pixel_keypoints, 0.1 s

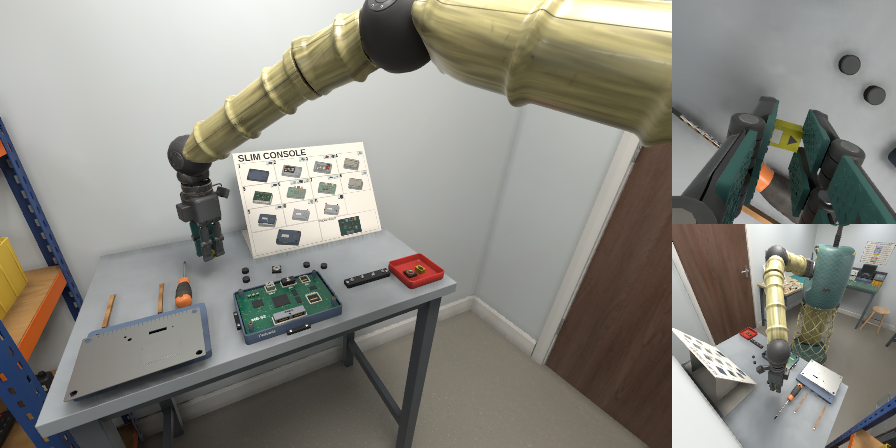R -310 61 757, -1 89 45, 74 31 -60, 21. Base. Camera 472, 1 -90 -44

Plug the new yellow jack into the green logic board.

R375464492380531479387533504 B500500500
